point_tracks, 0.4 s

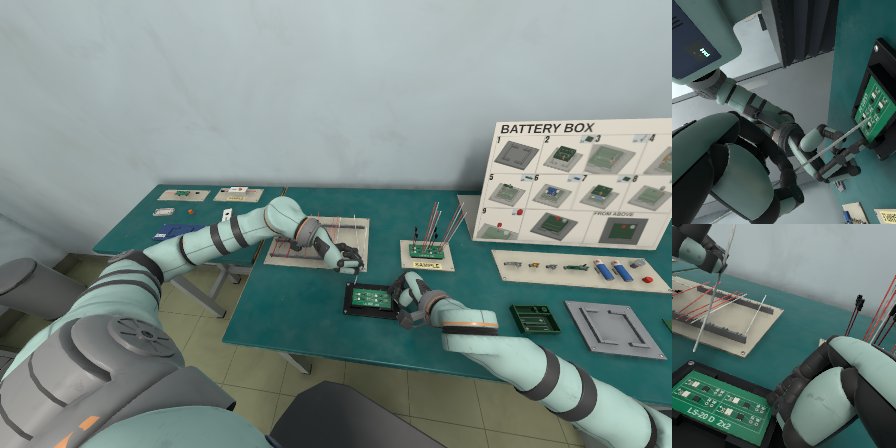R 129 159 524, -45 45 77, 20 -79 58, 0, tips 18 37 68, 14 41 105, 5 37 63. L 59 78 483, 91 15 37, -23 -57 79, 0, tips 15 -33 91, 16 -43 92, 6 -38 54. Base. Head 29 39. Camera 532, -9 -66 -75
0: (429.7, 277.0, 0.432)
1: (389.9, 294.9, 0.518)
2: (390.4, 286.7, 0.530)
3: (0.018, 0.037, 0.068)
4: (0.014, 0.041, 0.105)
5: (0.005, 0.037, 0.063)
10: (309.2, 253.3, 0.438)
11: (361.0, 255.8, 0.491)
12: (364.0, 262.3, 0.475)
13: (0.015, -0.033, 0.091)
14: (0.016, -0.043, 0.092)
15: (0.006, -0.038, 0.054)
base: (0.000, 0.000, 0.000)
head: (0.498, 0.681)

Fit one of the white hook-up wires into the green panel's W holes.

0: (429.5, 277.2, 0.433)
1: (389.9, 295.1, 0.520)
2: (390.4, 286.9, 0.532)
3: (0.018, 0.038, 0.068)
4: (0.013, 0.044, 0.106)
10: (321.4, 269.8, 0.448)
11: (378.7, 269.0, 0.469)
12: (380.1, 277.7, 0.455)
13: (0.016, -0.038, 0.088)
14: (0.016, -0.040, 0.090)
